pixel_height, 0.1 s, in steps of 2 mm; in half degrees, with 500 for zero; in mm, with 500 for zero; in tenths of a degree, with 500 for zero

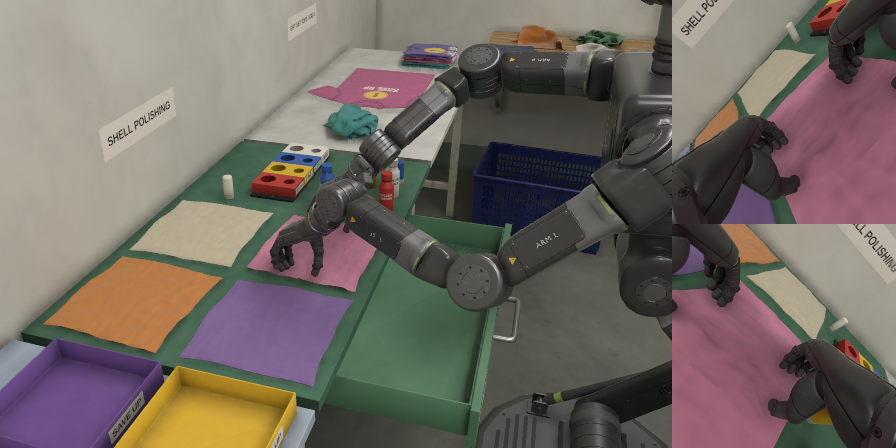R -17 757 1307, -1 100 0, -99 -1 16, 49, tips 15 15 124, 21 79 126, 4 79 125, -13 80 122, -27 82 110. L -81 756 1140, -1 100 0, 84 1 -54, 50, tips 14 -14 124, 21 -79 126, 4 -79 125, -12 -80 122, -28 -82 109. Base. Camera 1553, -1 50 87, 100 1 0

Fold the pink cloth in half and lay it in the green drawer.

R332226398500500500511t500492500i500508500m500508500r500507500l500507499 L301265398500500500513t501509500i500491500m500491500r500491500l500491499 B500500500
